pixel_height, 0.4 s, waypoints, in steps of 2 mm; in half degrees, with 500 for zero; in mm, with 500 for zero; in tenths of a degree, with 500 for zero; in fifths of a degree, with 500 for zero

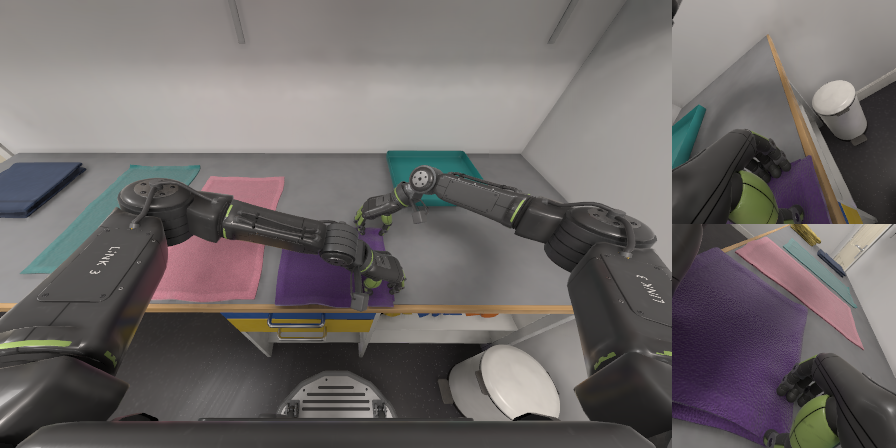R 109 528 434, -1 100 1, -99 -2 14, 39, tips 15 19 124, 21 73 125, 4 73 125, -13 75 121, -28 76 109. L 112 528 244, 1 100 1, -99 1 -14, 39, tips 15 -20 124, 21 -74 125, 4 -74 125, -13 -74 122, -28 -76 109. Base. Head 0 49. Camera 1347, 0 75 66, 100 0 0

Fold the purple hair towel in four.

R369231407500500500481t500505500i500496500m500496500r500494500l500495500 L378290408499500500491t500495500i500504500m500505500r500505500l500506500 B500500500 E500500
